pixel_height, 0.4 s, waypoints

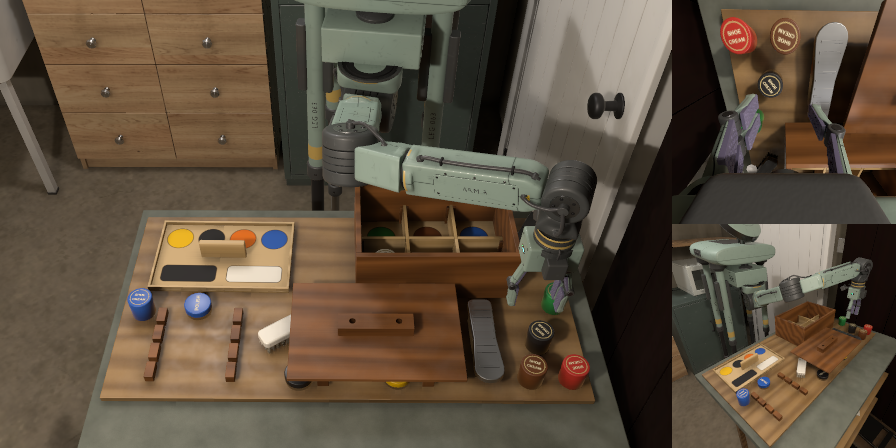R 328 962 749, 0 100 1, -100 0 1, 64. Base. Camera 1097, -1 72 69, 100 1 0

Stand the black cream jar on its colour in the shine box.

R544318090499500499500
